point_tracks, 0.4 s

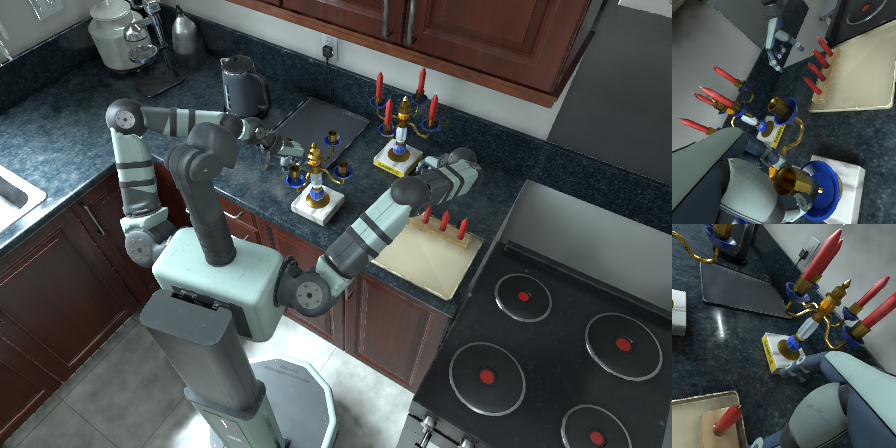R 262 -128 1403, -24 63 74, -12 -78 62, 74, tips 12 -4 104, 20 83 105, 5 83 105, -8 34 55. L -117 -152 1343, 2 62 79, -90 36 -26, 13, tips 13 -21 104, 12 -57 105, 5 -37 53, -8 -36 48. Base. Camera 1212, -1 -62 -78
0: (438.7, 150.3, 1.314)
1: (426.2, 191.7, 1.374)
2: (418.9, 169.0, 1.432)
3: (0.012, -0.004, 0.104)
4: (0.020, 0.083, 0.105)
5: (0.005, 0.083, 0.105)
6: (-0.008, 0.034, 0.055)
10: (290.4, 138.1, 1.248)
11: (288.9, 171.9, 1.338)
12: (299.6, 168.1, 1.347)
13: (0.013, -0.021, 0.104)
14: (0.012, -0.057, 0.105)
15: (0.005, -0.037, 0.053)
16: (-0.008, -0.036, 0.048)
base: (0.000, 0.000, 0.000)

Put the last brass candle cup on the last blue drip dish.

0: (438.8, 150.3, 1.314)
1: (426.3, 191.7, 1.374)
2: (419.0, 169.0, 1.432)
3: (0.012, -0.005, 0.105)
4: (0.020, 0.082, 0.105)
10: (290.9, 141.2, 1.254)
11: (291.4, 173.9, 1.345)
12: (297.8, 171.6, 1.351)
13: (0.014, -0.033, 0.101)
14: (0.014, -0.046, 0.102)
15: (0.005, -0.038, 0.053)
16: (-0.008, -0.035, 0.048)
